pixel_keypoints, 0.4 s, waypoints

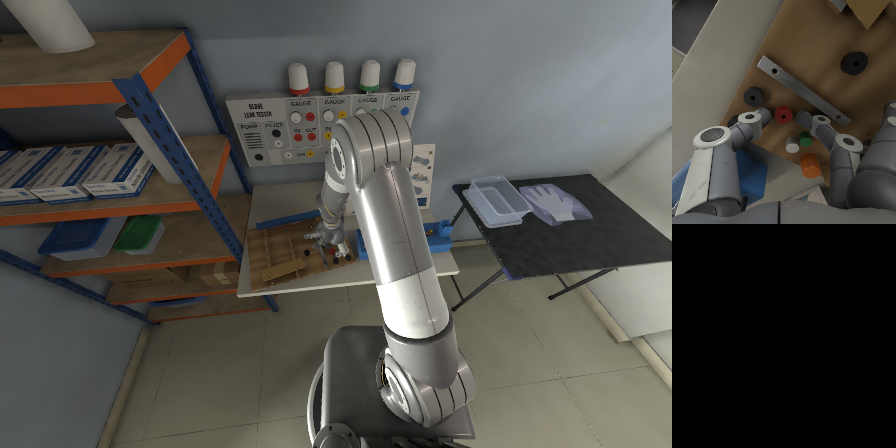R -15 104 946, 0 62 79, -77 -51 40, 34, tips 0 -30 176, 30 125 156, 0 27 178, -30 123 159. Base. Camera 1683, 0 -61 -79

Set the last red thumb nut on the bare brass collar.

R495511501499540503492532498t500507500i500499500m500493500r500502498 B500500500
